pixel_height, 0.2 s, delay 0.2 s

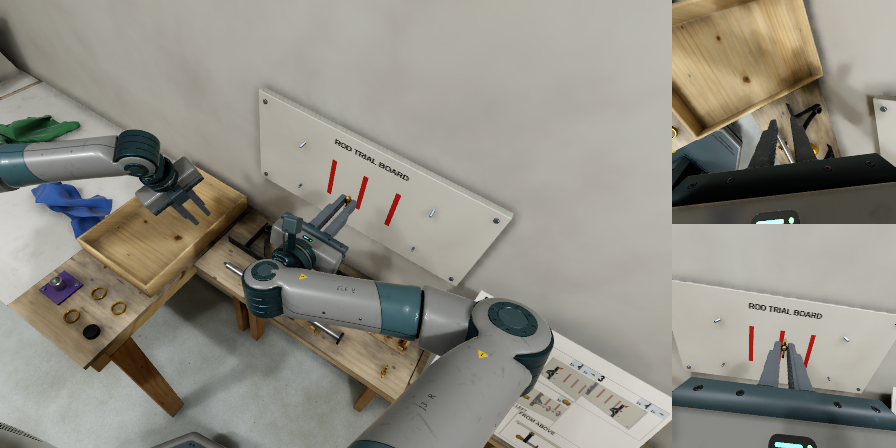R 99 573 490, 51 17 84, 86 0 -52, 12. L -236 773 586, 25 95 21, 69 -32 64, 24. Base. Camera 951, 11 79 60, 99 -14 0

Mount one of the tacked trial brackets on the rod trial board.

R366196417516500490495 L213218155505540515500 B500500500
